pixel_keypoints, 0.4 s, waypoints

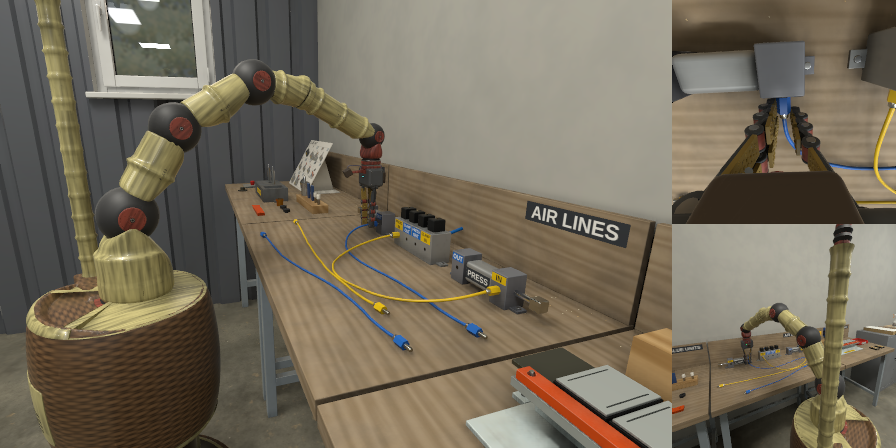R 113 -11 1295, 0 97 26, 32 25 -92, 16. Base. Camera 365, 0 -97 -25

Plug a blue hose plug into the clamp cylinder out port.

R537439503535491498539493510
